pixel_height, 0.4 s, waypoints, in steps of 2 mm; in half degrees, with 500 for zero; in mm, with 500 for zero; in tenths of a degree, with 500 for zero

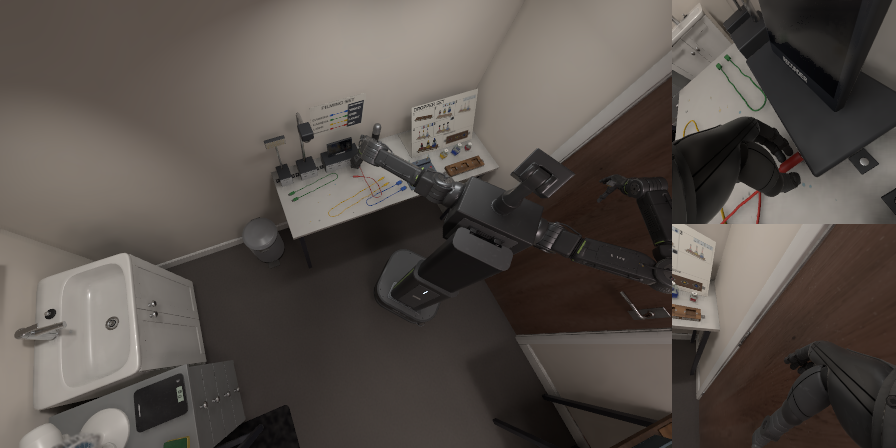R 1073 974 565, 0 100 0, 48 0 88, 81, tips 13 -10 103, 18 89 104, 3 90 105, -11 90 102, -24 88 86. L 140 1381 975, 29 94 21, 86 -34 37, 21, tips 13 -23 105, 20 -56 105, 6 -56 105, -8 -34 55, -18 -32 50. Base. Camera 2239, 1 92 39, 100 -1 0

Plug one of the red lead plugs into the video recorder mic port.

R601190632500500500500 L357163431499500501484t500491500i500507500m500509500r500500500l500500500 B500500500
